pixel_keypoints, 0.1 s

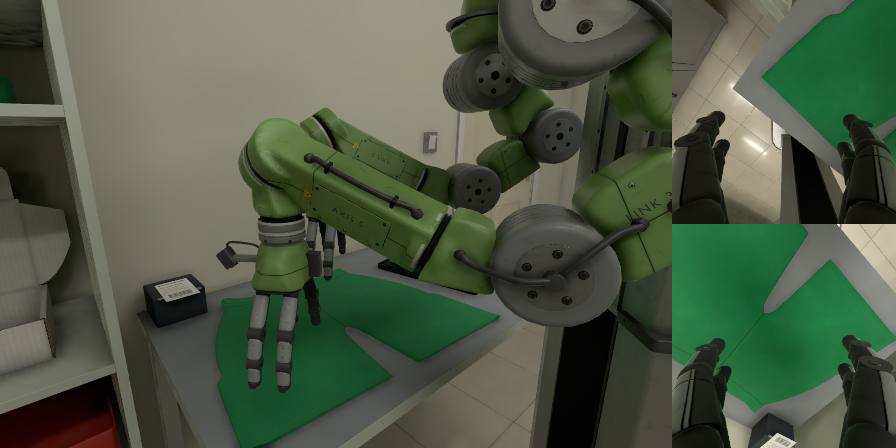R -18 73 731, 2 97 24, -20 24 -95, 126, tips 18 -74 147, 18 74 147, -18 74 147, -18 -74 147. L -65 165 490, 2 97 24, 20 -24 95, 126, tips 18 74 147, 18 -74 147, -18 -74 147, -18 74 147. Base. Camera 1232, -2 -97 -24

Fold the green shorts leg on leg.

R487465503495535499480569508t500507500i500494500m500494500r500506500 L447555499464639496435726503t500493500i500507500m500507500r500493500 B500500500
